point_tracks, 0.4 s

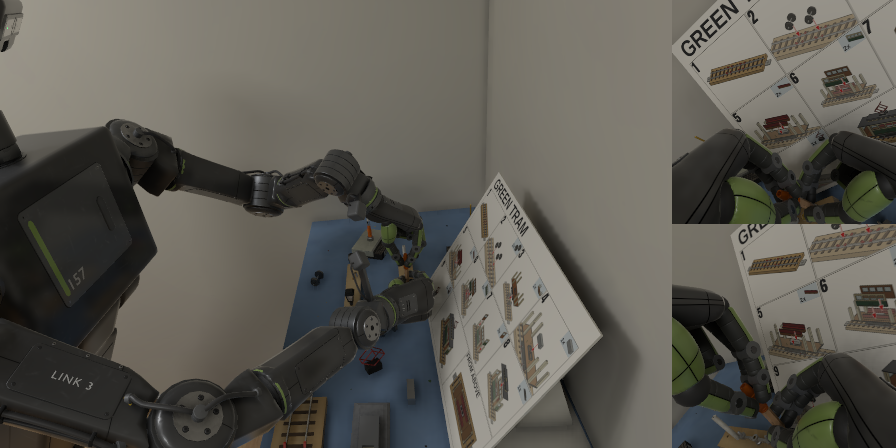R 142 110 896, 6 -14 99, 99 -12 -7, 2, tips 15 38 124, 24 55 125, 6 55 125, -10 43 56, -22 42 51. L 132 68 876, 13 86 50, -99 16 -1, 0, tips 15 -40 124, 24 -51 125, 7 -55 125, -10 -43 56, -22 -41 51. Base. Camera 635, -14 -86 -49
0: (413.8, 296.3, 0.777)
1: (401.1, 279.0, 0.897)
2: (412.4, 277.8, 0.895)
3: (0.015, 0.038, 0.124)
4: (0.024, 0.055, 0.125)
5: (0.006, 0.055, 0.125)
6: (-0.010, 0.043, 0.056)
7: (-0.022, 0.042, 0.051)
10: (399.4, 203.8, 0.817)
11: (398.2, 259.0, 0.876)
12: (408.4, 257.4, 0.877)
13: (0.015, -0.040, 0.124)
14: (0.024, -0.051, 0.125)
15: (0.007, -0.055, 0.125)
16: (-0.010, -0.043, 0.056)
17: (-0.022, -0.041, 0.051)
base: (0.000, 0.000, 0.000)

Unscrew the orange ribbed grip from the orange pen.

0: (413.9, 296.2, 0.777)
1: (401.8, 278.9, 0.897)
2: (411.9, 277.8, 0.895)
3: (0.016, 0.055, 0.118)
4: (0.022, 0.047, 0.122)
5: (0.005, 0.044, 0.119)
6: (-0.011, 0.042, 0.056)
7: (-0.021, 0.041, 0.052)
10: (400.3, 204.5, 0.814)
11: (399.8, 261.0, 0.870)
12: (407.4, 256.6, 0.879)
13: (0.015, -0.046, 0.122)
14: (0.023, -0.050, 0.124)
15: (0.006, -0.052, 0.124)
16: (-0.011, -0.043, 0.057)
17: (-0.021, -0.041, 0.051)
